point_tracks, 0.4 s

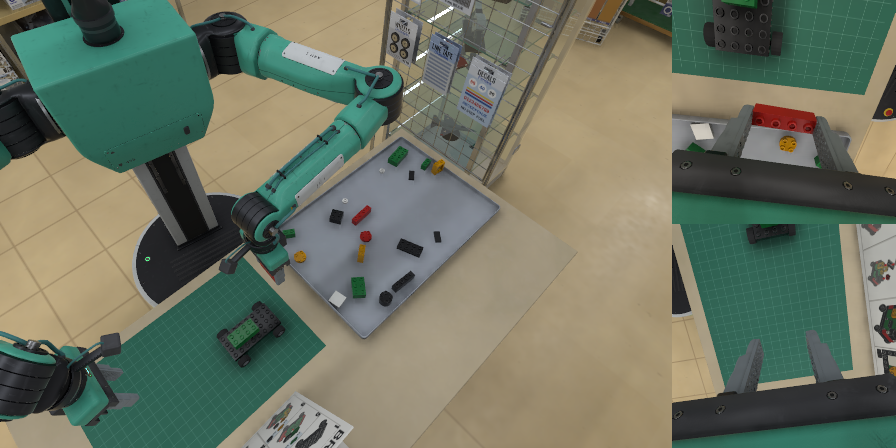R -360 274 714, 18 38 90, 68 61 -40, 46. L -148 100 959, -1 54 84, -64 -65 41, 63. Base. Camera 963, 1 -55 -84
0: (66.5, 383.0, 0.605)
1: (111.3, 371.4, 0.727)
2: (130.2, 401.2, 0.700)
10: (262.2, 240.1, 0.859)
11: (258.9, 254.8, 0.976)
12: (280.1, 280.0, 0.943)
base: (0.000, 0.000, 0.000)

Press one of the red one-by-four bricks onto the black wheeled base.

0: (66.2, 383.2, 0.605)
1: (111.0, 371.5, 0.726)
2: (129.9, 401.4, 0.700)
10: (227.0, 288.5, 0.803)
11: (228.7, 300.2, 0.918)
12: (248.6, 324.4, 0.889)
base: (0.000, 0.000, -0.001)
